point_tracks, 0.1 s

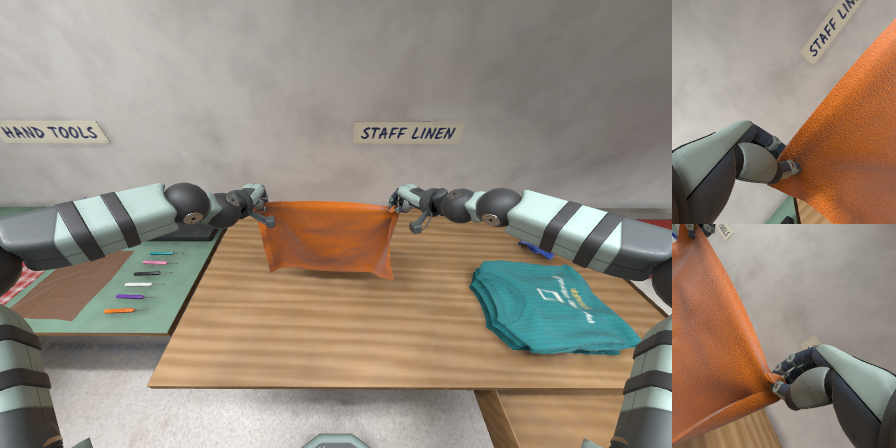R 170 -43 649, -19 41 89, -41 -86 31, 0, tips 15 39 102, 23 48 105, 4 49 105, -10 44 102. L -202 -49 647, 2 38 93, -6 93 -37, 0, tips 13 -33 105, 18 -45 106, 3 -43 106, -11 -38 103. Base. Head 0 42. Camera 1536, 0 -74 -67
0: (416.3, 183.8, 0.542)
1: (396.6, 210.8, 0.646)
2: (393.2, 204.9, 0.652)
3: (0.015, 0.039, 0.102)
4: (0.023, 0.048, 0.105)
5: (0.004, 0.049, 0.105)
6: (-0.010, 0.044, 0.102)
10: (247.6, 183.0, 0.536)
11: (262.7, 209.0, 0.643)
12: (264.0, 202.6, 0.651)
13: (0.013, -0.033, 0.105)
14: (0.018, -0.045, 0.106)
15: (0.003, -0.043, 0.106)
16: (-0.011, -0.038, 0.103)
base: (0.000, 0.000, 0.000)
head: (-0.002, 0.736)

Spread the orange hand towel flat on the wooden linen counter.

0: (416.2, 183.7, 0.547)
1: (396.8, 210.6, 0.651)
2: (393.4, 204.7, 0.657)
3: (0.017, 0.058, 0.091)
4: (0.017, 0.033, 0.098)
5: (0.003, 0.041, 0.102)
10: (248.5, 182.9, 0.541)
11: (263.4, 209.0, 0.649)
12: (264.6, 202.7, 0.656)
13: (0.017, -0.065, 0.088)
14: (0.016, -0.024, 0.096)
15: (0.004, -0.033, 0.101)
